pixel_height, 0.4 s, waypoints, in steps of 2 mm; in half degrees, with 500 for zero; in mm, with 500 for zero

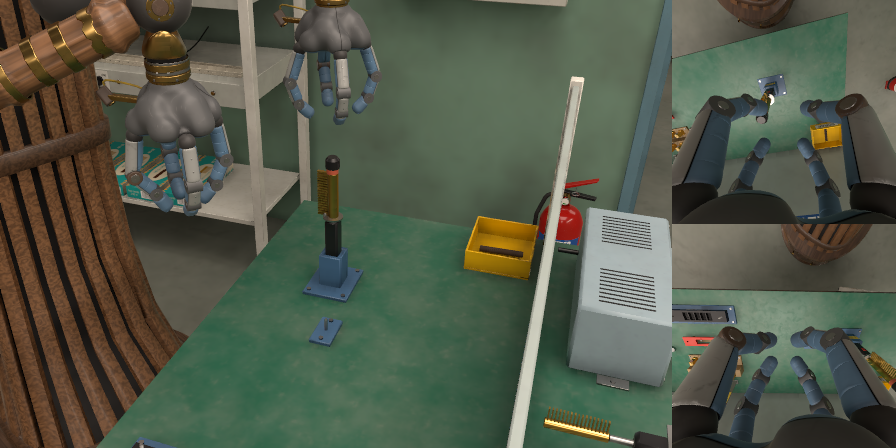R -228 476 902, 0 100 0, 90 0 44, 36, tips 0 -28 179, 27 0 179, 0 28 179, -28 0 179. L -7 439 1179, 0 100 0, -23 0 97, 70, tips 0 45 179, 45 0 179, 0 -45 179, -45 0 179. Camera 1550, 0 50 86, 100 1 0

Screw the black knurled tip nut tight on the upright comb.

R184195537500500501499t500500500i501500499m500500499r500500499 L333090562500473500501t500500500i500500500m500500500r500501500
